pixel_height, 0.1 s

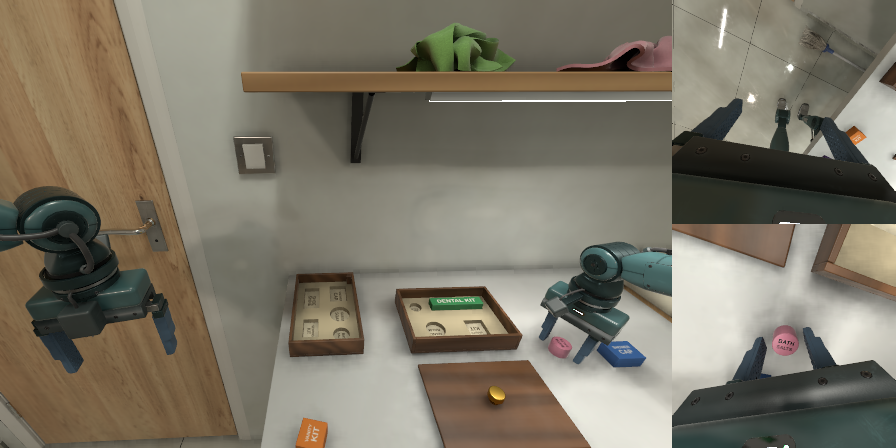R 455 485 402, 0 100 4, -53 -3 85, 52. L -299 346 275, 0 100 -1, 97 0 24, 110. Base. Camera 508, 0 46 89, 100 0 0

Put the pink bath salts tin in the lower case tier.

R561344023500500500479 L122351162 B500500500
